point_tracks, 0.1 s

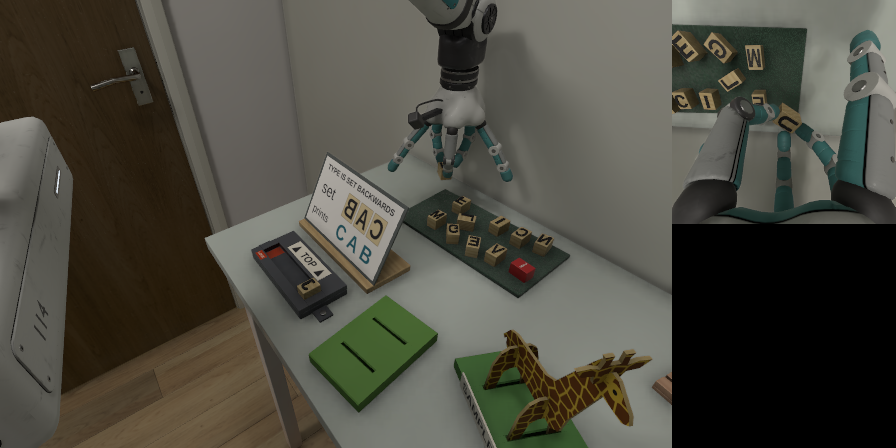R 212 -112 761, 7 79 61, 28 -60 75, 26, tips 0 -22 146, 100 -33 139, 13 19 146, -11 15 145, -100 -33 139. Base. Camera 482, -7 -79 -61
0: (455.1, 101.0, 0.688)
1: (447.0, 169.6, 0.744)
2: (448.8, 157.5, 0.779)
3: (0.000, -0.022, 0.146)
4: (0.100, -0.033, 0.139)
5: (0.013, 0.019, 0.146)
6: (-0.011, 0.015, 0.145)
7: (-0.100, -0.033, 0.139)
base: (0.000, 0.000, 0.000)

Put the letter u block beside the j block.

0: (448.0, 76.5, 0.650)
1: (439.2, 148.9, 0.711)
2: (441.9, 141.1, 0.734)
3: (0.000, -0.019, 0.145)
4: (0.100, -0.032, 0.139)
5: (0.011, 0.015, 0.145)
7: (-0.100, -0.032, 0.139)
